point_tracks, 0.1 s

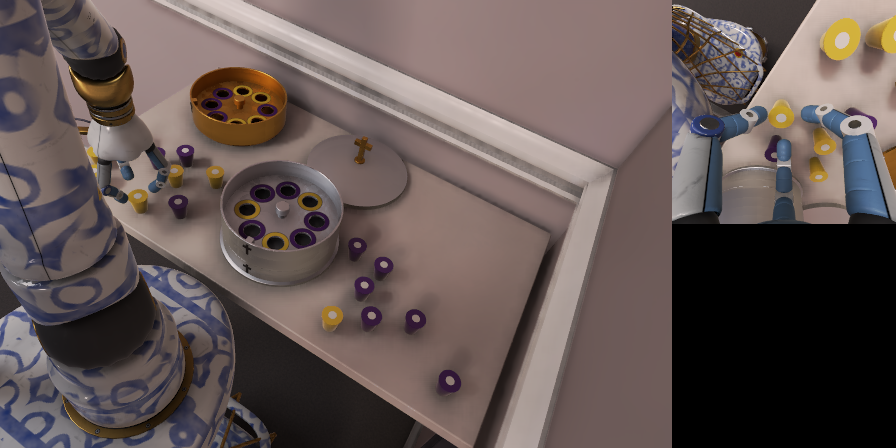R -343 -67 780, -14 62 77, 42 -67 61, 43, tips 0 -29 146, 26 15 146, -25 15 146. Base. Camera 664, 14 -63 -77
0: (117.2, 128.6, 0.688)
1: (120.3, 195.5, 0.761)
2: (145.8, 172.7, 0.800)
3: (0.000, -0.029, 0.146)
4: (0.026, 0.015, 0.146)
5: (-0.025, 0.015, 0.146)
base: (0.000, 0.000, 0.000)

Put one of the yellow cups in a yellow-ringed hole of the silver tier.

0: (119.9, 134.7, 0.695)
1: (122.7, 200.2, 0.768)
2: (147.7, 177.5, 0.807)
4: (0.025, 0.015, 0.146)
5: (-0.025, 0.014, 0.146)
